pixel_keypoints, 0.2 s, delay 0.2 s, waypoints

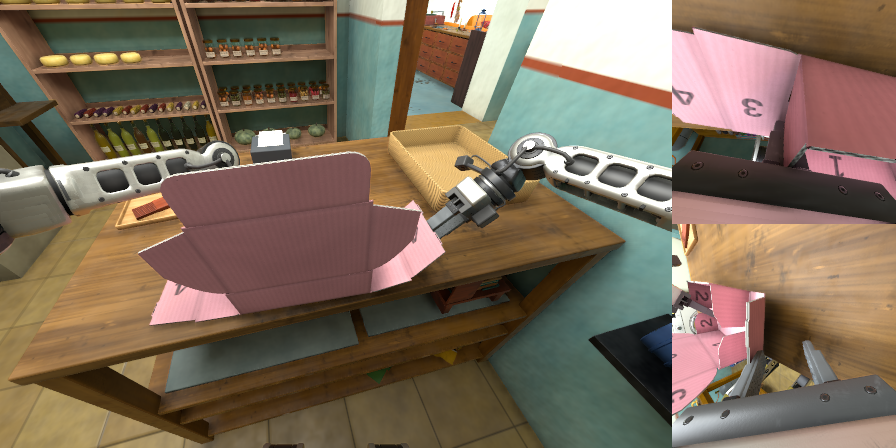R 187 20 501, -65 62 43, 65 17 74, 52. L -172 94 472, 16 97 19, 98 -17 5, 4. Base. Head 0 43. Camera 426, 0 -73 -68

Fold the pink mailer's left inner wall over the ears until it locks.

R622474523558509454566525486 L402485523417577521408578519 B500500500 E499500
